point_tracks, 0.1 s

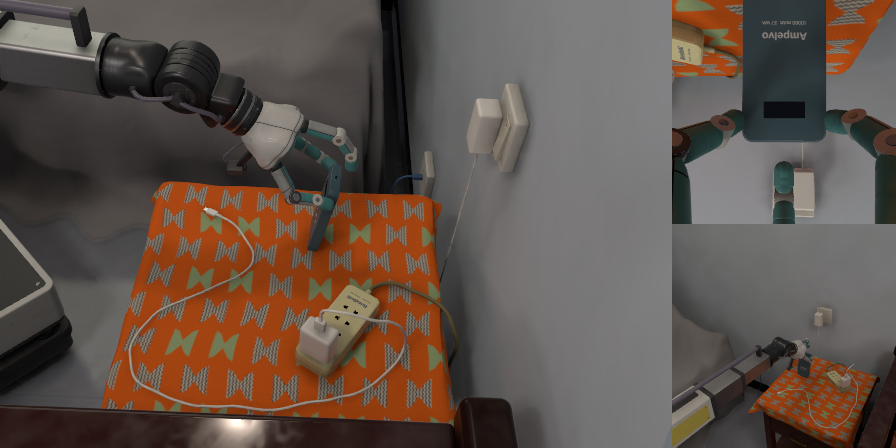R 2 -70 986, 77 48 42, 38 -88 29, 60, tips 0 -44 147, 38 22 147, -23 13 144. Camera 1382, 6 -67 -74
0: (267.5, 129.0, 0.935)
1: (325.1, 198.5, 0.974)
2: (346.8, 150.1, 0.997)
3: (0.000, -0.044, 0.147)
4: (0.038, 0.022, 0.147)
5: (-0.023, 0.013, 0.144)

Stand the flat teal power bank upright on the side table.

0: (267.0, 131.1, 0.938)
1: (326.4, 195.7, 0.980)
2: (344.1, 156.5, 0.998)
3: (0.000, -0.031, 0.145)
4: (0.026, 0.007, 0.143)
5: (-0.022, 0.013, 0.143)
